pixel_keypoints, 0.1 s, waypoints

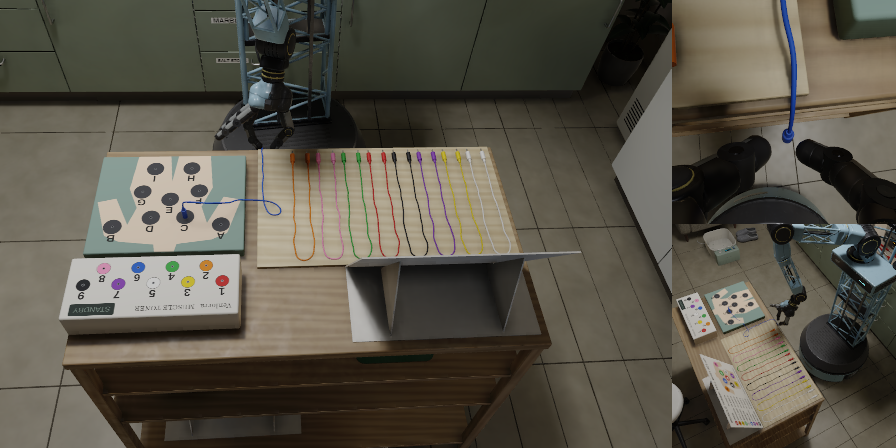R -192 -222 1652, -14 87 47, -99 -14 -4, 20, tips 0 -23 176, 30 125 157, 0 20 178, -30 124 157. Base. Camera 1970, 6 -60 -80

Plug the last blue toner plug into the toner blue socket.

R431322513433388502422386502t500501500i500499501r500499501 B500500501
